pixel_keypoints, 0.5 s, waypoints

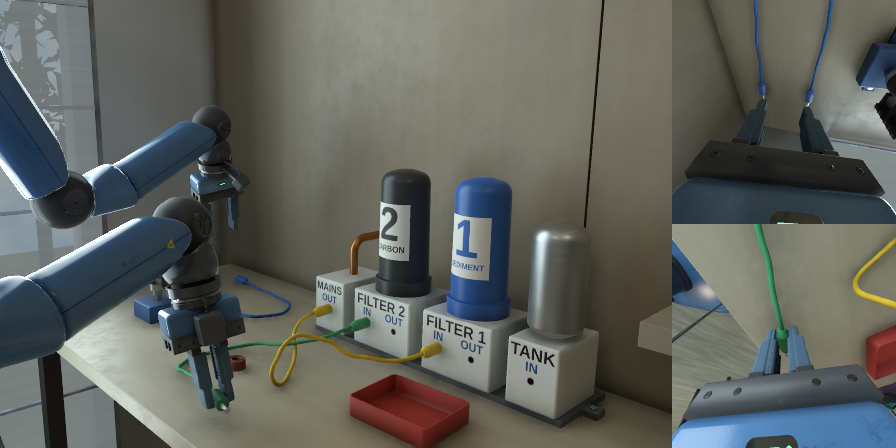R -156 221 814, 17 98 14, 85 -21 48, 16. L -243 4 1317, -1 88 48, -84 25 -49, 47. Base. Camera 410, 1 -98 -19

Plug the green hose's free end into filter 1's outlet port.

R345418498383532558391518551 L380424499370508499399496499 B500500500
